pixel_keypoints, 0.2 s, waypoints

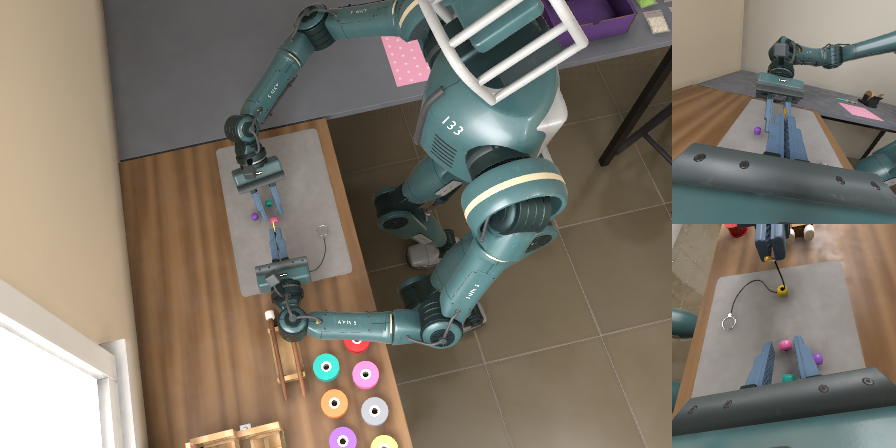R -150 -28 1567, 28 88 38, -93 35 -12, 28. L -132 24 1469, -21 -87 44, 98 -21 5, 3. Base. Camera 1444, -4 -41 -91

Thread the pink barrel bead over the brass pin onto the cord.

R420419507445484506429492507 L449590500442513500435517500
